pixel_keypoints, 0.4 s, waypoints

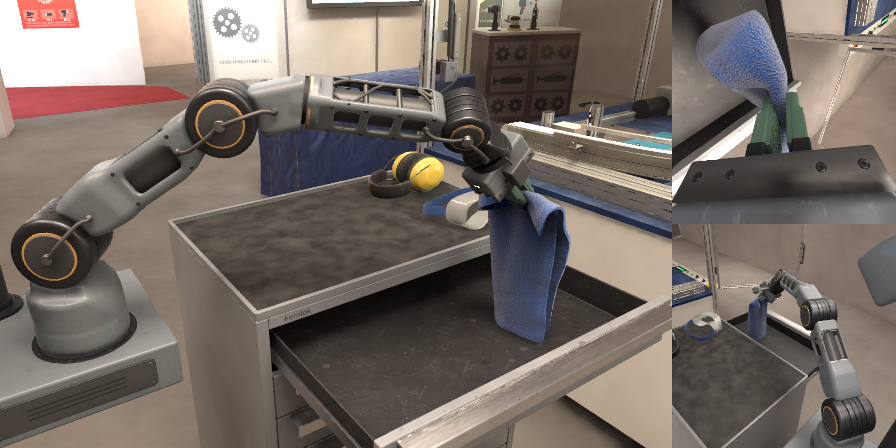R 297 -54 928, 61 50 62, 59 -80 7, 9. Camera 1452, -2 -92 -40

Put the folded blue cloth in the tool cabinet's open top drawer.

R593457466604555456615542462
